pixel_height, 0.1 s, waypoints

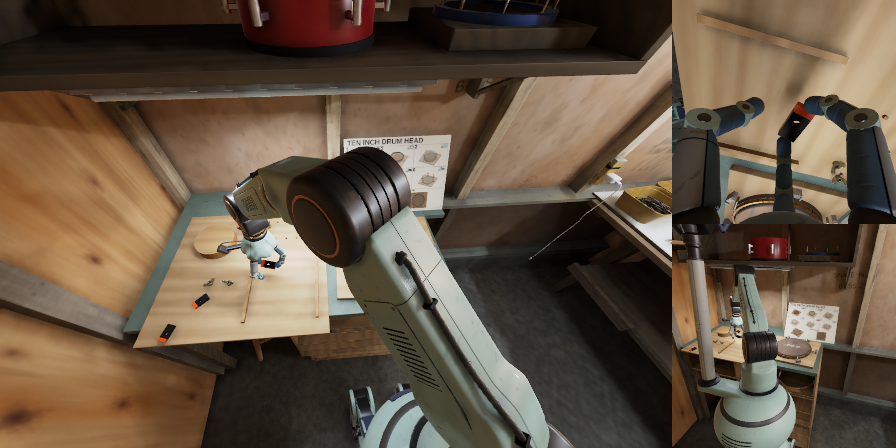R -215 610 342, -4 100 -9, 20 9 97, 50, tips 0 -32 147, 29 16 147, -30 17 147. Base. Head -5 50. Camera 707, 0 77 64, 100 0 0

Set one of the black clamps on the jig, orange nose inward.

R291255097502475499486t500500500i494500499m509497498 B500500500 E500500
